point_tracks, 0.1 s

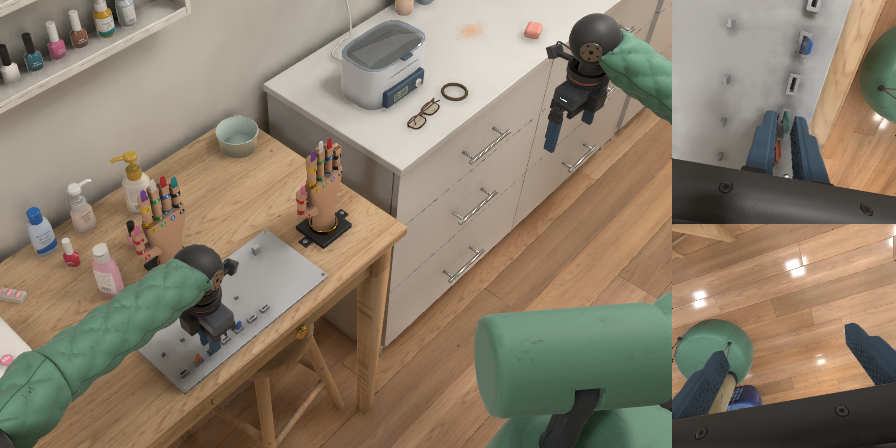R 447 -178 1590, -1 68 73, 73 -50 47, 110. L -232 219 1536, -1 68 74, 73 51 -46, 15. Base. Camera 1313, 1 -68 -74
0: (582.7, 79.5, 1.502)
1: (547.6, 145.3, 1.560)
2: (588.2, 115.2, 1.620)
10: (202.2, 301.7, 1.448)
11: (215.7, 346.6, 1.528)
12: (203.3, 335.7, 1.544)
base: (0.000, 0.000, 0.000)

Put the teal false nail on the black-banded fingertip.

0: (582.8, 79.6, 1.501)
1: (547.8, 145.4, 1.559)
2: (588.4, 115.2, 1.620)
10: (202.1, 303.1, 1.450)
11: (215.6, 347.7, 1.530)
12: (203.2, 336.8, 1.546)
